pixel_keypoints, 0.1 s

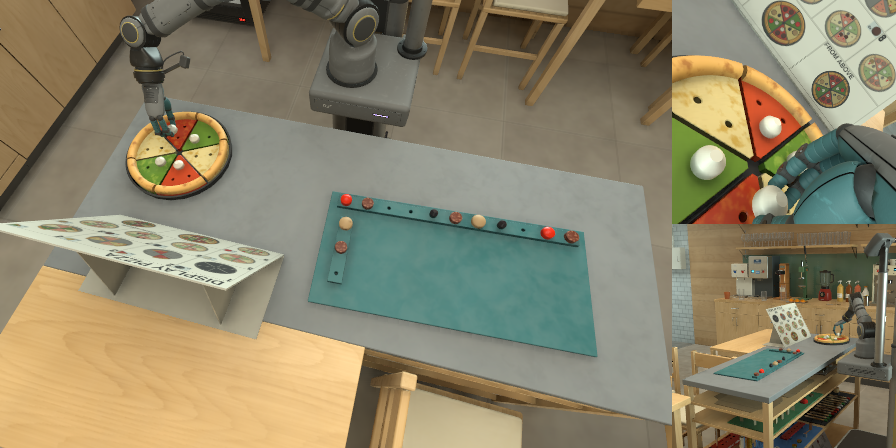R -425 -248 898, 1 42 91, -7 91 -42, 17, tips 13 25 105, 18 56 105, 3 53 105. Base. Camera 763, -1 -42 -91

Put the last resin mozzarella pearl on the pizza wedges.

R312302500336350496334361503t501513496i500491498m500496499 B500500500
